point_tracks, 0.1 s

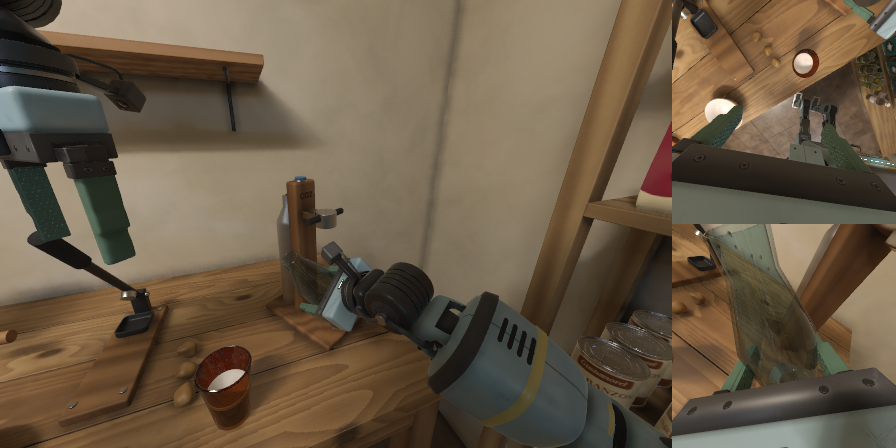R -39 132 485, -59 17 79, 45 -75 49, 70. L -245 12 231, 0 94 34, 91 14 -38, 110. Camera 427, 0 -94 -34
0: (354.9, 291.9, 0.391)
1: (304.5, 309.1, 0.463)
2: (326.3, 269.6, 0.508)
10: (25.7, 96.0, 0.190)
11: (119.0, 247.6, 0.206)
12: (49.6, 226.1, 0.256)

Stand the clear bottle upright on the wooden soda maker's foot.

0: (361.1, 290.5, 0.401)
1: (308.5, 302.1, 0.472)
2: (331.1, 271.3, 0.516)
10: (25.4, 95.8, 0.190)
11: (118.8, 247.6, 0.206)
12: (49.3, 226.0, 0.256)
